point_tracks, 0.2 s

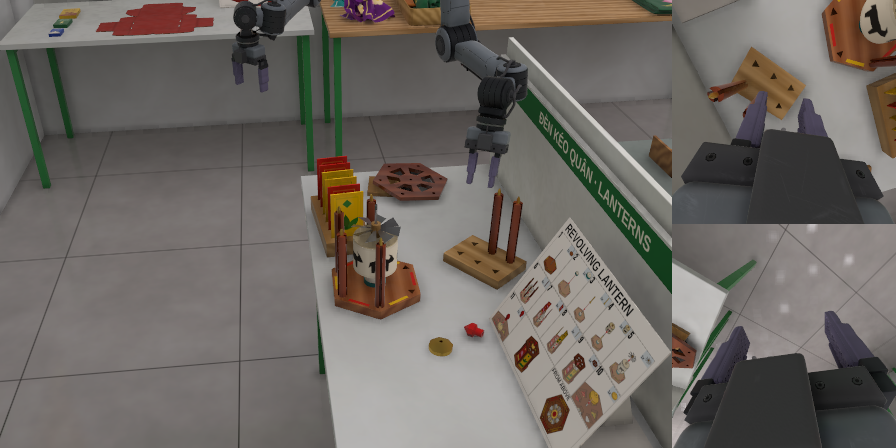R -258 -429 2195, 2 84 54, -78 -33 54, 94. L 345 -104 1716, -12 96 24, -92 -20 33, 40. Base. Camera 1080, -2 -84 -54
0: (247.2, 44.2, 2.131)
1: (264.0, 86.8, 2.165)
2: (237.4, 78.5, 2.226)
10: (488.4, 129.4, 1.687)
11: (467.3, 177.2, 1.726)
12: (492.2, 181.7, 1.706)
base: (0.000, 0.000, 0.000)

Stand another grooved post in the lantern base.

0: (247.3, 44.2, 2.131)
1: (264.1, 86.8, 2.165)
2: (237.4, 78.5, 2.226)
10: (502.0, 128.5, 1.690)
11: (482.1, 177.1, 1.726)
12: (507.5, 180.5, 1.709)
